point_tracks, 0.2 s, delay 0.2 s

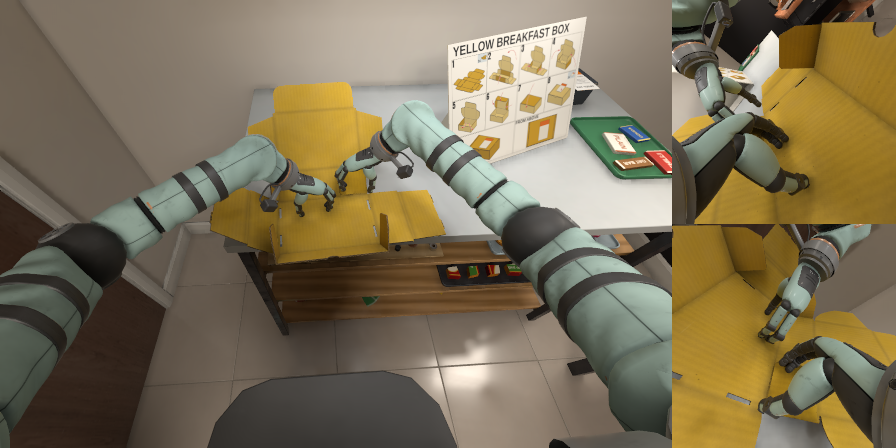R 50 -87 685, 3 59 81, -98 -13 13, 50, tips 13 8 105, 18 71 105, 4 70 105. L -50 -34 672, 0 58 81, -95 25 -18, 50, tips 13 -8 104, 18 -71 105, 4 -71 105. Base. Camera 1402, 1 -58 -81
0: (357.3, 146.3, 0.588)
1: (370.3, 188.1, 0.681)
2: (341.4, 184.9, 0.690)
3: (0.013, 0.008, 0.105)
4: (0.018, 0.071, 0.105)
5: (0.004, 0.070, 0.105)
10: (310.3, 171.6, 0.574)
11: (299.3, 212.3, 0.666)
12: (328.0, 205.2, 0.678)
13: (0.013, -0.008, 0.104)
14: (0.018, -0.071, 0.105)
15: (0.004, -0.071, 0.105)
base: (0.000, 0.000, 0.000)

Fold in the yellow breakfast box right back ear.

0: (378.7, 141.9, 0.562)
1: (387.2, 188.4, 0.652)
2: (356.7, 182.7, 0.662)
4: (0.018, 0.070, 0.105)
5: (0.004, 0.071, 0.105)
10: (310.6, 173.8, 0.580)
11: (299.1, 213.9, 0.671)
12: (328.0, 206.9, 0.684)
13: (0.012, -0.010, 0.104)
15: (0.004, -0.074, 0.106)
